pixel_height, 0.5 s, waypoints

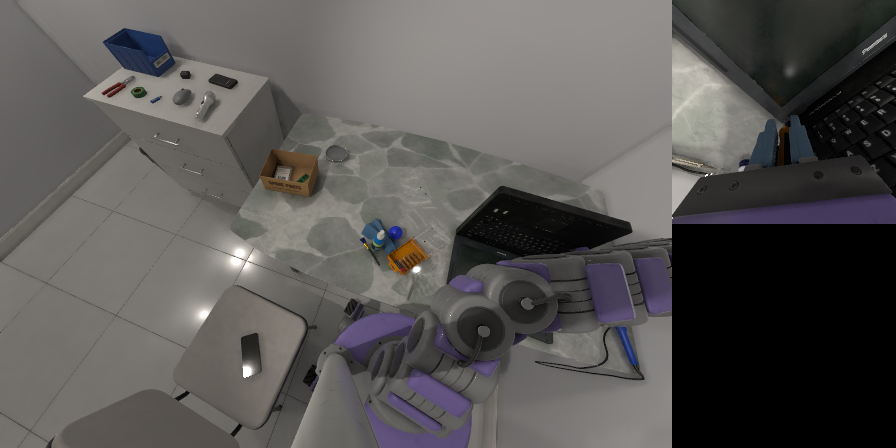R 745 738 206, 8 98 20, -62 -10 78, 19. Base. Camera 796, 0 89 45, 100 0 0

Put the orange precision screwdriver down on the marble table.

R559268056492422485481 B500500500
